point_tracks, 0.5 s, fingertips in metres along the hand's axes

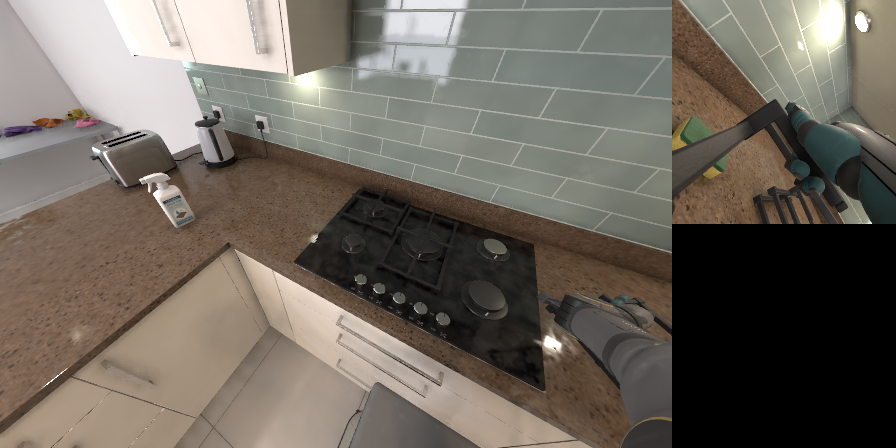R 589 222 463, 49 68 54, 85 -51 -14, 0, tips 50 85 63, 18 42 67, 4 39 65. Base. Head 30 43. Camera 619, 0 -73 -68
0: (632.8, 301.8, 0.399)
1: (615.0, 332.7, 0.465)
2: (625.0, 328.4, 0.462)
3 thumb: (0.050, 0.085, 0.063)
4 index: (0.018, 0.042, 0.067)
5 middle: (0.004, 0.039, 0.065)
base: (0.000, 0.000, 0.000)
head: (0.527, 0.749)

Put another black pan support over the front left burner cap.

0: (536.9, 259.2, 0.469)
1: (531.6, 288.6, 0.540)
2: (538.3, 283.6, 0.540)
3 thumb: (0.054, 0.080, 0.067)
4 index: (0.019, 0.043, 0.065)
5 middle: (0.004, 0.041, 0.062)
